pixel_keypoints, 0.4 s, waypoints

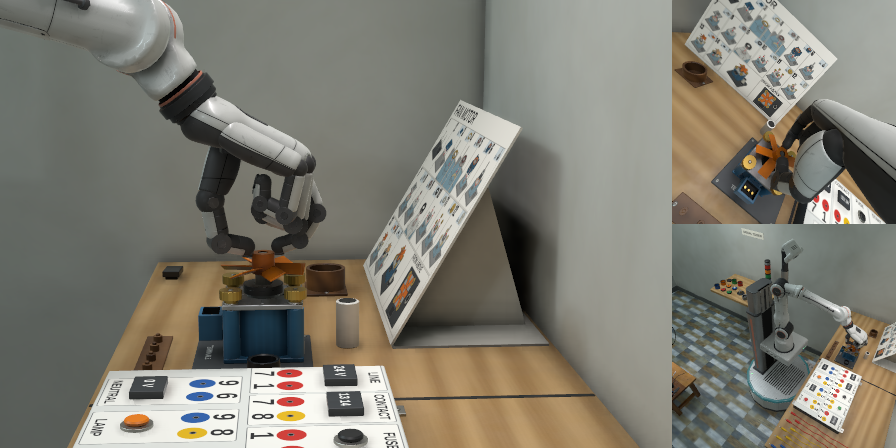R -80 39 1217, 2 98 19, 97 -6 21, 8, tips 24 45 154, 25 85 156, 9 64 89, -14 61 80, -31 60 72. Base. Camera 390, 0 -98 -19

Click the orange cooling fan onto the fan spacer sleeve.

R425388499420545500437544498t504528487i506474486m500500500r500500500l501500500 B500500500
